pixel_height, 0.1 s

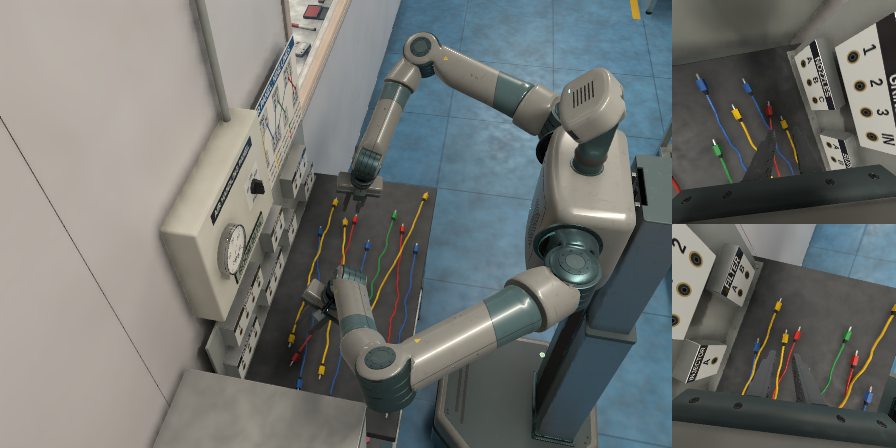R -14 1382 1272, -19 95 25, 98 20 -2, 30. L -140 1381 852, -46 88 11, -80 -46 39, 30. Base. Camera 1515, -3 75 66, 100 4 0

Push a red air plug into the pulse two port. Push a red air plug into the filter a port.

R347204123524504490500 L307333119476489494500 B500500500
